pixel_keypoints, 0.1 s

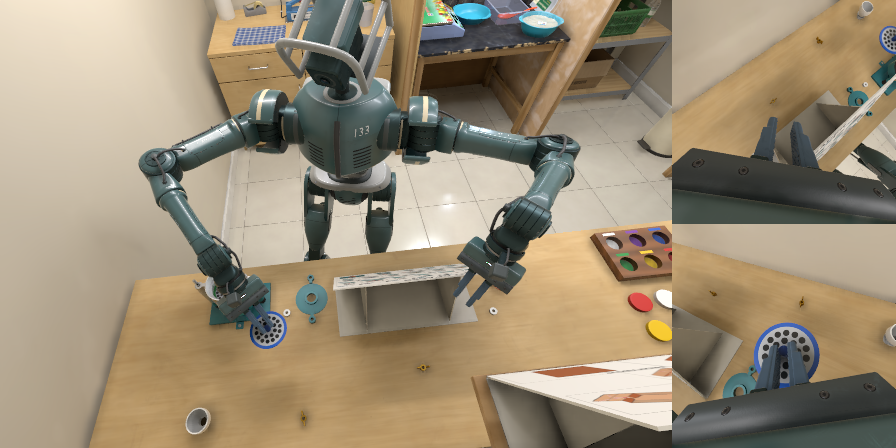R -178 255 797, 49 82 31, -74 58 -36, 12. L 277 154 681, -30 78 55, -70 -57 43, 20. Base. Camera 983, -6 -56 -83

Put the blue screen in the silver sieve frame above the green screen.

R381573489412625487406632493 L659545500619596500635615500 B500500500
